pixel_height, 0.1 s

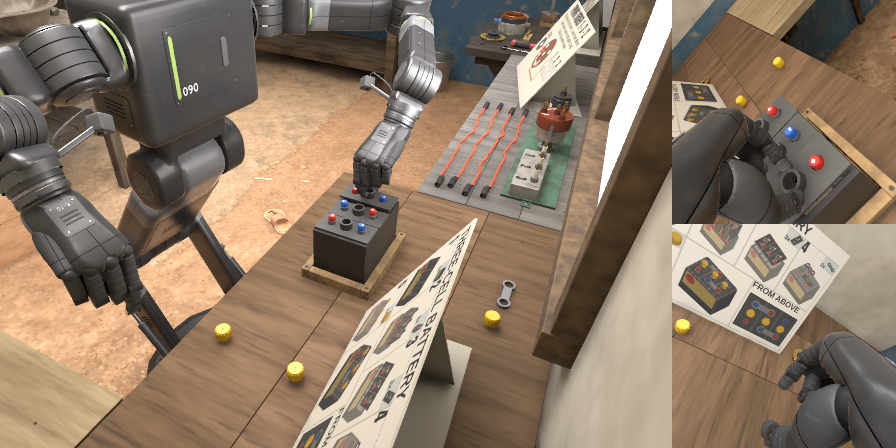R -259 433 422, 0 100 0, 81 0 -58, 20, tips 15 22 124, 15 72 126, 6 44 74, -10 41 66, -21 39 59. L 74 527 808, 0 100 0, 66 0 75, 9, tips 15 -29 124, 16 -62 125, 7 -45 63, -10 -43 56, -22 -42 51. Base. Camera 671, 1 61 80, 100 -2 0

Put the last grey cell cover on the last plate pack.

R117294237500500500499t500500500i500499500m500500500r500500500l500500500 L368191136500500500491t501484495i502516495r500500500l500500500 B500500500
